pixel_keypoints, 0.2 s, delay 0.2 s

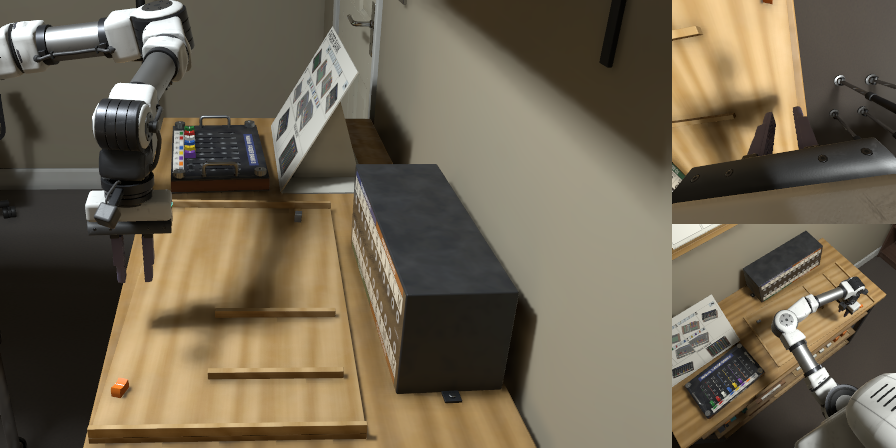R -289 69 1086, -5 89 45, -99 3 -16, 26. Base. Camera 1462, 5 -89 -45

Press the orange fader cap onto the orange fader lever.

R277515401301639399267633411
